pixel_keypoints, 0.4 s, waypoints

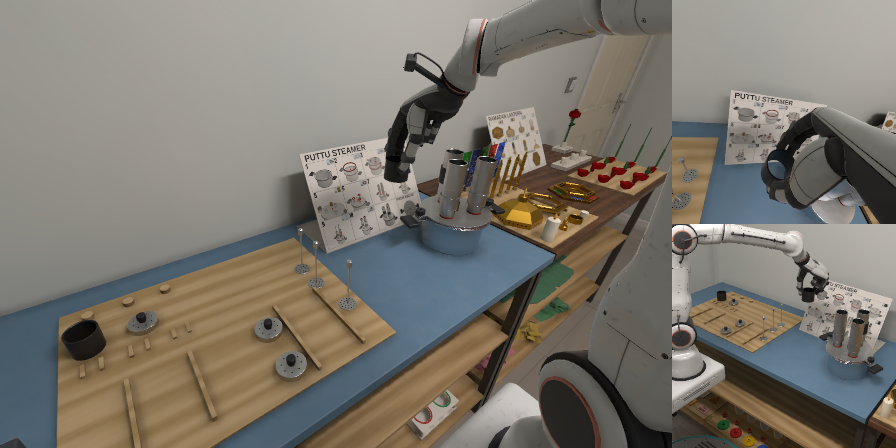R 153 -156 792, -27 85 46, -10 -50 86, 53, tips 21 28 177, 34 102 178, 9 102 178, -15 61 79, -31 60 72. Base. Camera 571, 2 -86 -50

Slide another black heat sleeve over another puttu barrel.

R632291531616371539607361521t500511499i499496499m500493498r500500500l501500500 B500500500
